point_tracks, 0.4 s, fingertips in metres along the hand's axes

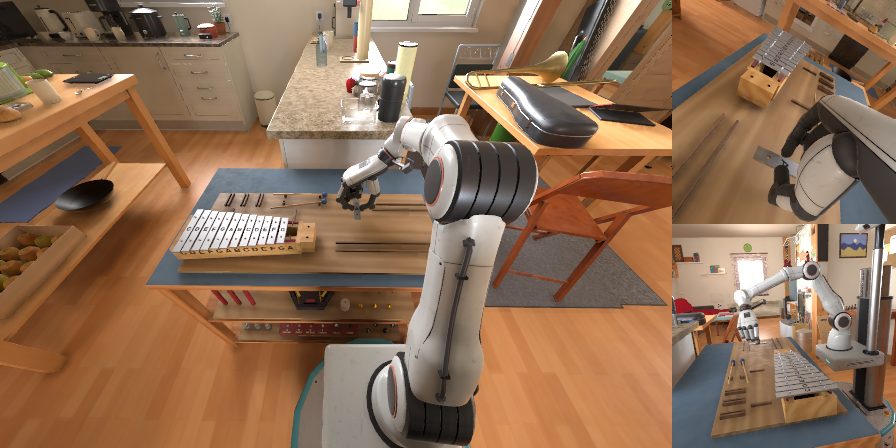R 71 -49 787, -1 78 63, -100 -4 3, 6, tips 24 47 155, 25 83 157, 9 64 89, -15 61 79, -31 60 72. Base. Head 0 48. Camera 1349, 0 -67 -74
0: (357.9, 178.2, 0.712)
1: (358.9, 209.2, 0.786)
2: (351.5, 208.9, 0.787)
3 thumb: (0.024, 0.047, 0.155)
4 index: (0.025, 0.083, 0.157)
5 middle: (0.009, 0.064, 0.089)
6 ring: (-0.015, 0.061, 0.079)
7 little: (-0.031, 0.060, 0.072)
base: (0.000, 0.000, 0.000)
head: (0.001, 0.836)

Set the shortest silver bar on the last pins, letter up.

0: (331.9, 180.5, 0.668)
1: (334.4, 213.2, 0.743)
2: (328.4, 212.9, 0.743)
3 thumb: (0.025, 0.059, 0.150)
4 index: (0.028, 0.072, 0.152)
7 little: (-0.030, 0.059, 0.073)
head: (0.003, 0.837)
